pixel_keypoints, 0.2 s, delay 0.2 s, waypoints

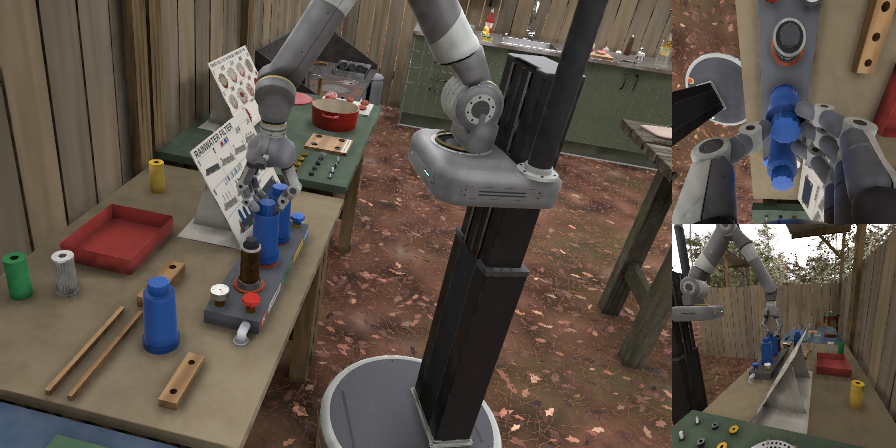R -164 -55 1305, -12 87 49, -97 -20 11, 36, tips 0 -29 175, 30 23 176, 0 31 178, -30 22 176. Base. Camera 813, 12 -87 -48

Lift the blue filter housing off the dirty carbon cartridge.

R435396500439461511424466488t500507498i500500500m500490498r500500500 B500500500
